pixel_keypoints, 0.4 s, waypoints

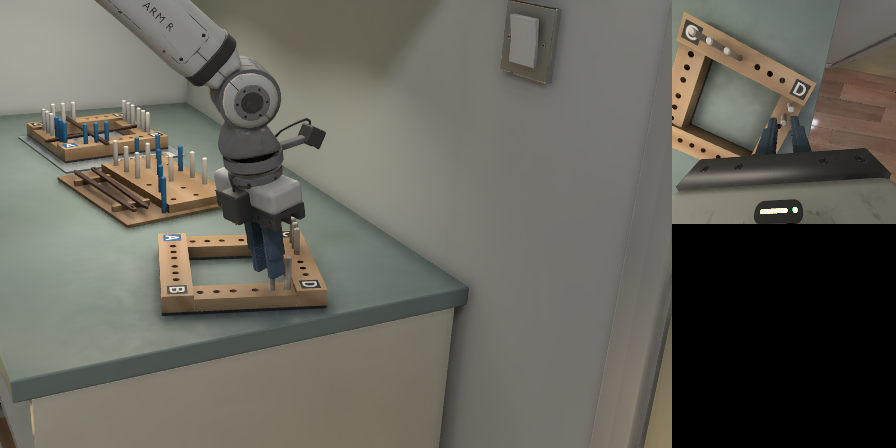R -84 49 1095, 8 88 47, 69 29 -66, 18. Base. Camera 1303, 5 -93 -36

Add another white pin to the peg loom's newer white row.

R415365508417492507437504508
